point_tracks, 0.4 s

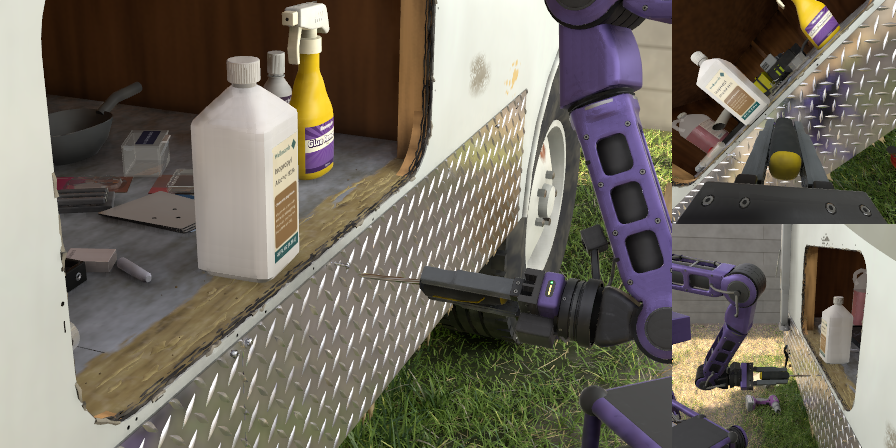R 108 65 1134, -91 -15 39, 27 50 83, 28. Camera 461, 0 -93 -37
0: (546.1, 304.1, 1.087)
1: (431.6, 273.4, 1.114)
2: (440.0, 293.4, 1.153)

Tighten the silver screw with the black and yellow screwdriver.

0: (543.1, 300.1, 1.092)
1: (431.6, 275.6, 1.130)
2: (435.2, 284.0, 1.146)
